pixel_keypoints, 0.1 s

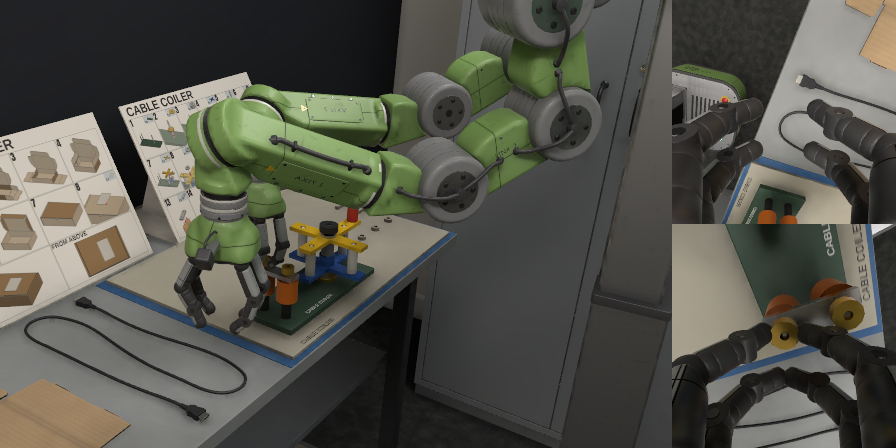R -133 60 1347, -6 91 41, 66 35 -67, 15, tips 19 -15 146, 18 16 147, -18 6 143, -18 -6 143. L -152 121 1074, -7 91 42, -98 -14 14, 32, tips 19 24 147, 18 -23 146, -18 -24 147, -18 24 146. Base. Camera 737, 7 -91 -41

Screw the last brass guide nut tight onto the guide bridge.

R420450505417544503419552507t500512495i500482493m500493497r500508497 L387513500366629500406638500t500500500i500500500m500500500r500500500 B500500500
